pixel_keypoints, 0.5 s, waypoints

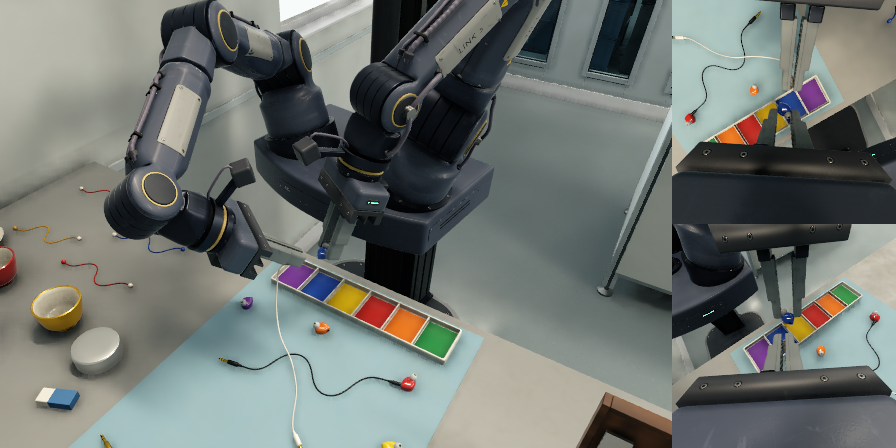R -59 45 743, 72 31 63, 40 56 -73, 4. L -7 31 750, -30 83 47, -38 -56 74, 18. Camera 581, 1 -79 -61

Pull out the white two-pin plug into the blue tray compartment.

R430547556480563569488573577 L555416462533518477532530492
